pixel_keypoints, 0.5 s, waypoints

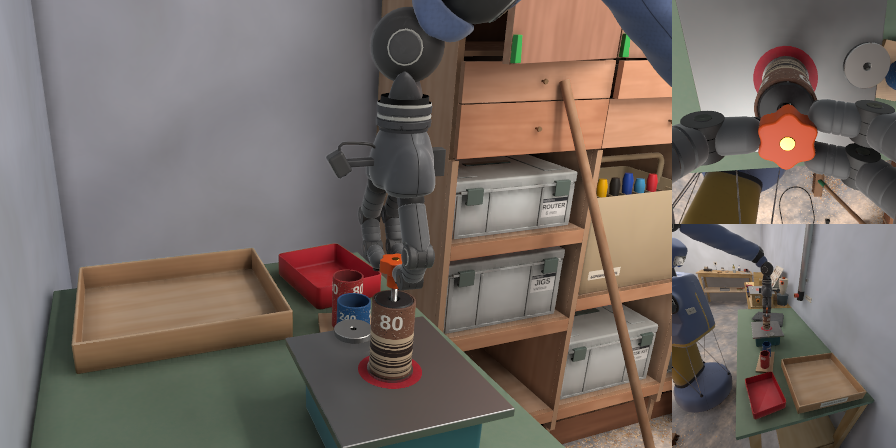R 71 61 712, -1 94 34, -22 -33 92, 25, tips 0 -23 157, 15 24 159, -15 24 159. Camera 1338, 2 -94 -34

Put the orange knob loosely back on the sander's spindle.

R563439504562590514555575495t500514494i500486493m500488495
